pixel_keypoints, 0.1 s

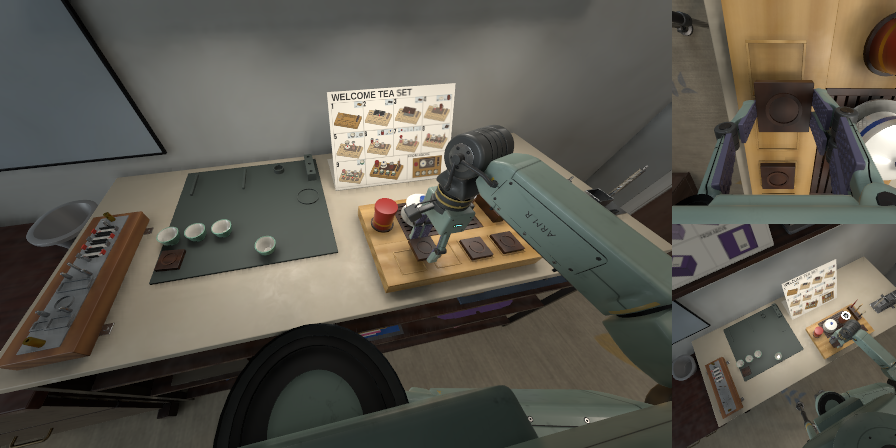R 214 49 530, -1 64 77, -20 -75 63, 57. Base. Head -11 50. Camera 528, 0 -64 -77

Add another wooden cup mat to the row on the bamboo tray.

R630479510615549513600513504 B500500500
